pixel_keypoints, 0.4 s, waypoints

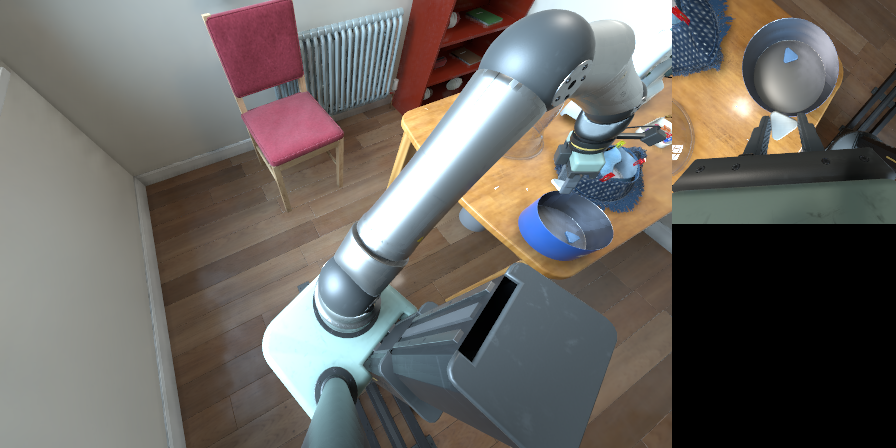R 592 -106 620, 33 55 77, -33 83 -46, 35. Base. Camera 1397, 0 -48 -88

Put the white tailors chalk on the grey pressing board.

R729331443705384458711404461 B500500500
